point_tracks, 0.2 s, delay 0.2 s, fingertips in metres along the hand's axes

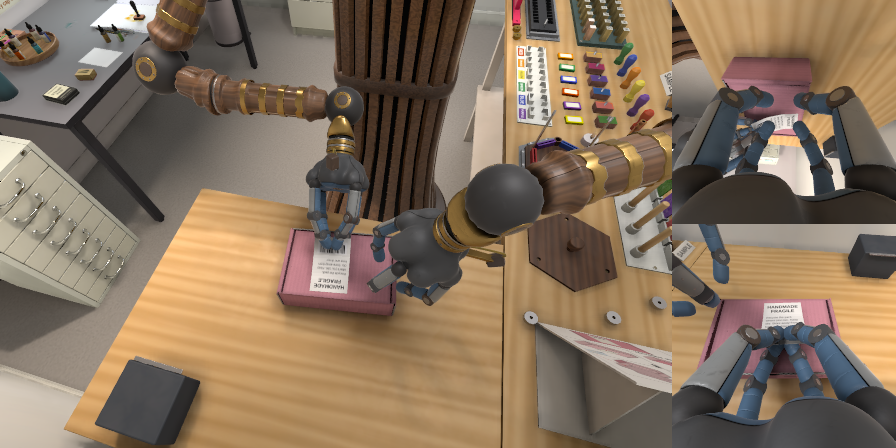R -7 35 716, -9 100 -2, -62 -4 78, 3, tips 0 -12 180, 12 0 179, 0 11 180, -12 0 179. L 105 87 637, -31 41 86, 57 80 -17, 47, tips 0 33 179, 34 0 179, 0 -34 179, -34 0 179. Base. Camera 728, -5 -53 -85
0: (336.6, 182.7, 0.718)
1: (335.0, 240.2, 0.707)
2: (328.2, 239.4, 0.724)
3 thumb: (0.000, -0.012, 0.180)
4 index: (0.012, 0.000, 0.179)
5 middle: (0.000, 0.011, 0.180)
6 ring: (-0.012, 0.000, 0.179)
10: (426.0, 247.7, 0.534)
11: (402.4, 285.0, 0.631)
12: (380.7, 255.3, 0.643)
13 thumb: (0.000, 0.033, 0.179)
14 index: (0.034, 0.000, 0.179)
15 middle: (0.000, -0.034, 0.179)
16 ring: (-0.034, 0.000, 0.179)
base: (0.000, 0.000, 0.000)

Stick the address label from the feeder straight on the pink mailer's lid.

0: (336.8, 182.6, 0.721)
1: (333.8, 239.8, 0.710)
2: (328.0, 239.0, 0.726)
3 thumb: (0.000, -0.007, 0.177)
4 index: (0.006, 0.002, 0.175)
5 middle: (0.000, 0.003, 0.176)
6 ring: (-0.006, -0.001, 0.175)
10: (352.5, 251.6, 0.534)
11: (354.6, 279.0, 0.641)
12: (338.4, 258.8, 0.653)
13 thumb: (0.000, 0.023, 0.177)
14 index: (0.020, 0.000, 0.176)
15 middle: (0.000, -0.021, 0.176)
16 ring: (-0.022, 0.000, 0.176)
